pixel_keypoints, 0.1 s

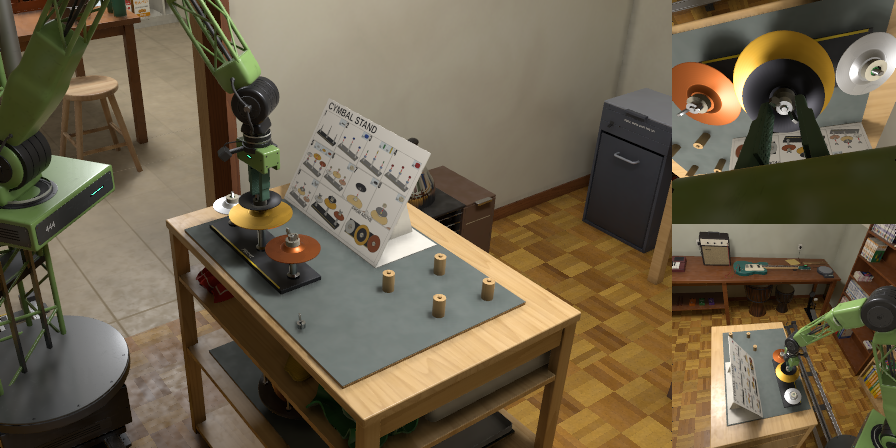R -179 -63 1861, -1 86 50, -63 -40 67, 29. Base. Camera 1805, 0 -87 -50

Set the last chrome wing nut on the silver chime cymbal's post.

R423377487430452487418442487 B500500500
